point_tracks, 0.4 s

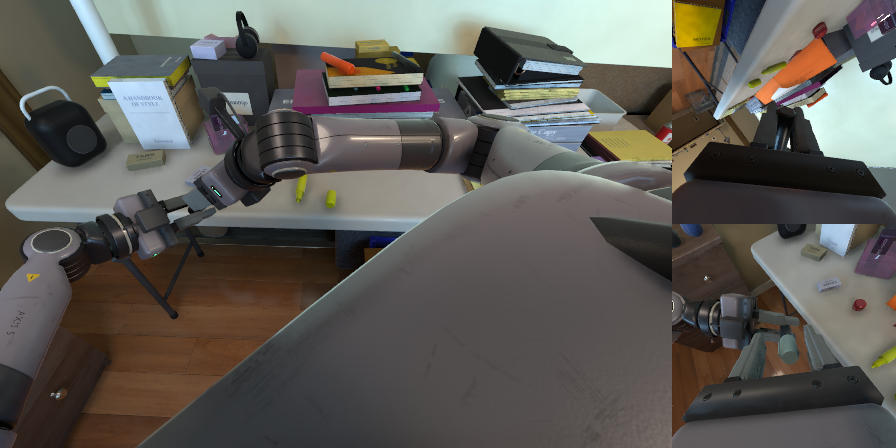R -203 -55 473, -71 15 69, 45 -66 61, 54. L -242 -34 541, 60 -37 71, -44 -89 -8, 22. Camera 488, 0 -68 -73
0: (245.2, 166.8, 0.390)
1: (189.9, 202.5, 0.450)
2: (223.0, 175.1, 0.496)
10: (129.8, 229.7, 0.456)
11: (196.2, 194.0, 0.540)
12: (207.4, 214.8, 0.543)

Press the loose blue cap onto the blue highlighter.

0: (244.1, 167.4, 0.391)
1: (194.1, 207.8, 0.455)
2: (226.4, 180.0, 0.500)
10: (127.0, 216.0, 0.440)
11: (200.5, 197.2, 0.534)
12: (203.3, 208.1, 0.537)
